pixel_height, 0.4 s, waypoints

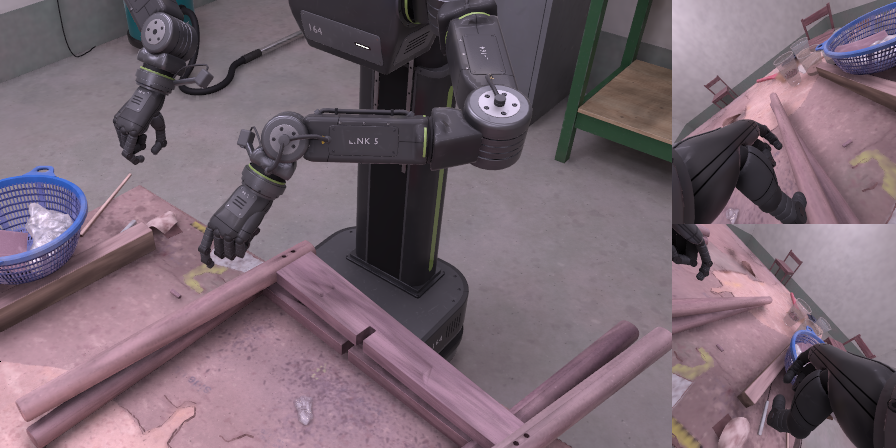R -314 663 1006, 0 100 0, -58 0 -82, 9, tips 15 24 90, 15 55 91, 5 36 62, -8 34 56, -18 33 50. L -158 703 816, -9 99 11, 67 -2 74, 40, tips 13 -4 98, 12 -77 100, 5 -36 62, -9 -34 55, -18 -34 49. Camera 836, 0 62 78, 100 0 0

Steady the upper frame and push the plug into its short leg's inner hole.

R161237106499500500500t500500500i500500500m499500500r500500500l500500500 L343279131522523520514t500511506i500492504m500500499l500500499
